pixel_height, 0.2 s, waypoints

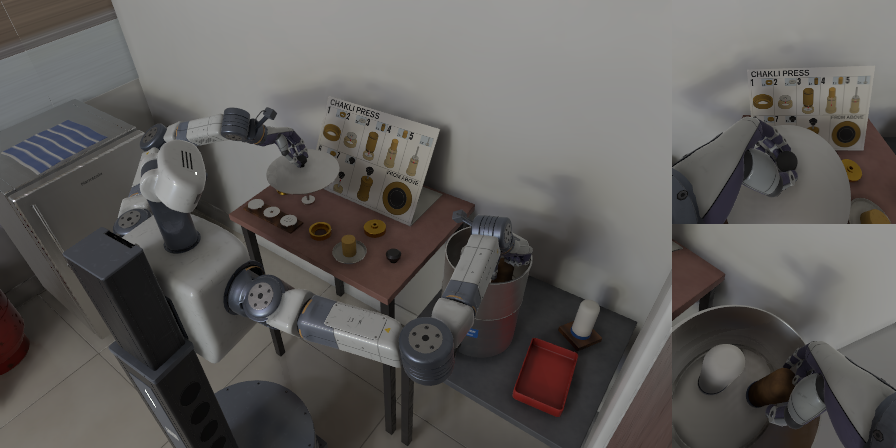R 344 931 883, 0 100 0, 77 0 64, 38, tips 15 10 124, 15 83 125, 6 43 74, -10 41 66, -21 40 59. L -169 778 1215, 51 84 -19, -35 0 -94, 25, tips 15 -26 125, 21 -66 125, 4 -65 126, -13 -58 121, -28 -62 110. Base. Camera 1210, -6 65 76, 100 8 0

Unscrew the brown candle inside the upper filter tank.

R502266280500550500501t500499500i500501500m500500499r500500500l500500500 L299157433500500500485t503474492i499517494m500509497r500500500 B500500500
